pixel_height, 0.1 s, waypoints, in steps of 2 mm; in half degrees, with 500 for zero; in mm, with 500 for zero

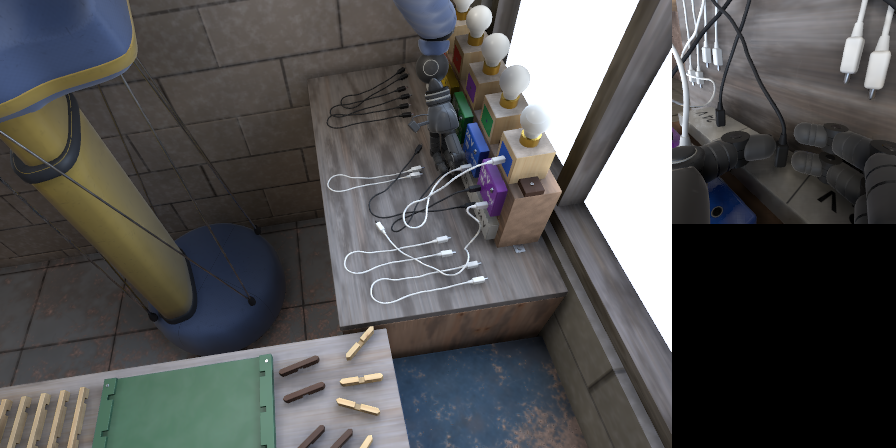R 212 868 764, 18 79 -58, -15 61 78, 16, tips 0 -20 159, 15 19 160, -15 18 160. Camera 1683, -8 81 58, 100 10 0

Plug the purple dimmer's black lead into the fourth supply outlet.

R452172407500500500499t500501500i500500500m500501500
